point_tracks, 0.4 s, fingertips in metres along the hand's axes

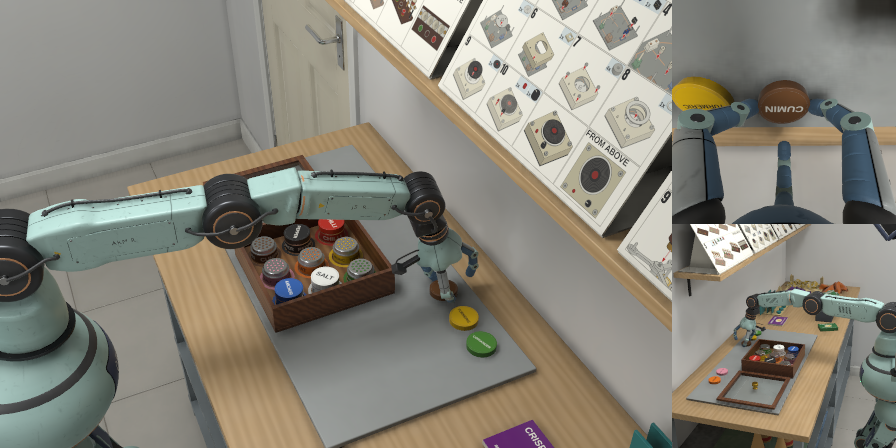R 233 118 1692, 31 66 69, 9 -74 67, 64, tips 0 -39 144, 32 21 149, -37 22 147. Base. Camera 2052, -5 -78 -62
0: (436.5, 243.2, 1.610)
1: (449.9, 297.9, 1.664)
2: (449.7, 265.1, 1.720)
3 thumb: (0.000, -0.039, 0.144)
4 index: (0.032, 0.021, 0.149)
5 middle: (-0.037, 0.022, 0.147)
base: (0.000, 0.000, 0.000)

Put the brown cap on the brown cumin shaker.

0: (435.9, 219.9, 1.575)
1: (449.7, 273.6, 1.634)
2: (449.6, 246.7, 1.680)
3 thumb: (0.000, -0.033, 0.142)
4 index: (0.026, 0.013, 0.148)
5 middle: (-0.038, 0.022, 0.147)
